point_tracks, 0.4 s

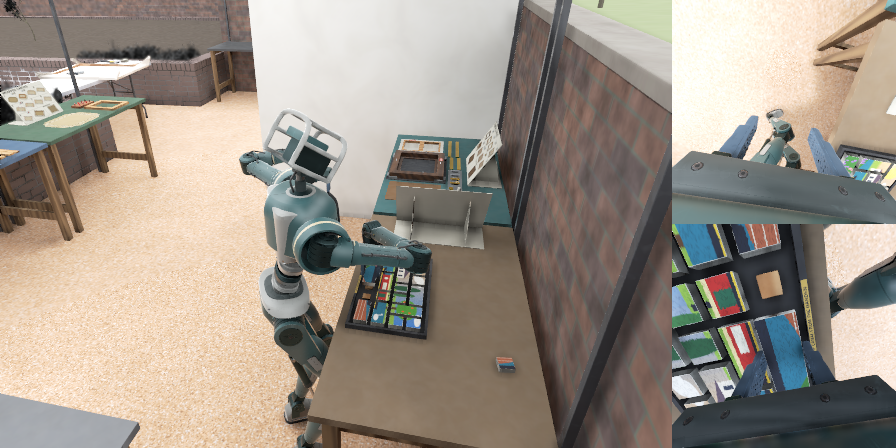R 139 201 1850, 1 87 50, -98 -10 19, 49. L -75 -147 2123, 2 86 50, 97 10 -21, 70. Base. Camera 1983, -1 -86 -50
0: (370.4, 247.7, 1.790)
1: (377.9, 273.8, 1.843)
2: (361.0, 271.7, 1.856)
10: (317.8, 167.2, 2.063)
11: (328.2, 192.0, 2.114)
12: (309.5, 190.3, 2.133)
base: (0.000, 0.000, 0.000)

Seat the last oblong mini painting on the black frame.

0: (370.3, 248.3, 1.790)
1: (376.9, 274.2, 1.844)
2: (362.0, 272.4, 1.856)
10: (317.8, 167.2, 2.063)
11: (328.2, 192.0, 2.114)
12: (309.5, 190.3, 2.132)
